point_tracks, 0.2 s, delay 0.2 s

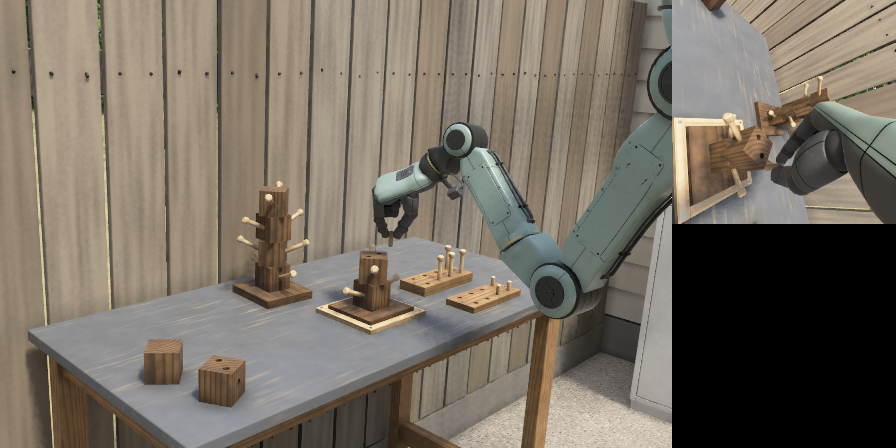R 118 14 1541, -5 78 62, -99 -12 7, 0, tips 20 42 149, 22 67 150, 8 53 78, -13 51 69. Camera 569, 4 -97 -24
0: (395.6, 184.3, 1.466)
1: (394.7, 230.2, 1.541)
2: (385.4, 229.2, 1.542)
3: (0.020, 0.042, 0.149)
4: (0.022, 0.067, 0.150)
5: (0.008, 0.053, 0.078)
6: (-0.013, 0.051, 0.069)

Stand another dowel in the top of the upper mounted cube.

0: (373.9, 190.4, 1.444)
1: (373.1, 236.8, 1.518)
2: (363.7, 235.5, 1.519)
3: (0.021, 0.049, 0.147)
4: (0.023, 0.061, 0.148)
